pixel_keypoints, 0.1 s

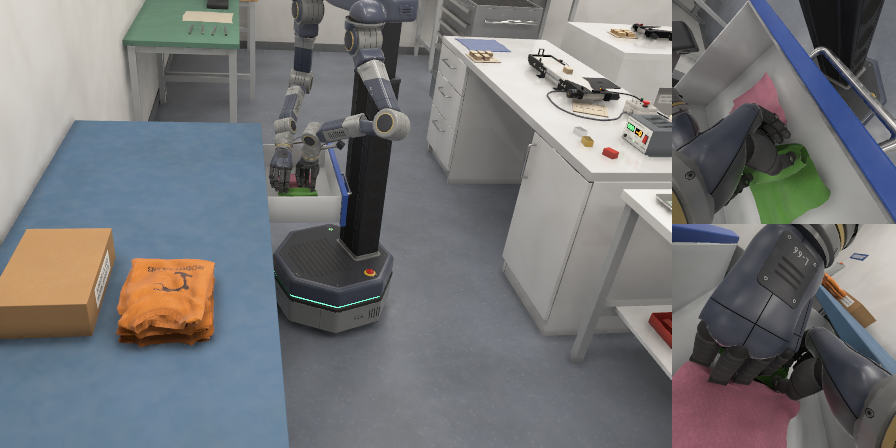R -184 -130 2194, -7 97 24, 3 24 -97, 22, tips 15 28 124, 21 66 125, 4 65 125, -13 66 122, -28 68 109. L -88 -129 2208, -2 97 25, 20 25 -95, 22, tips 15 -29 124, 21 -65 125, 4 -65 125, -13 -66 121, -28 -67 109. Base. Camera 1727, 7 -85 -52

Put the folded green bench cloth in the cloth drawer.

R450393498449441501448445497t500500500i500500500m500501500r500500500l500500500 L475394498476445497474441501t500500500i500500500m500500500r500500500l500500500 B500500500
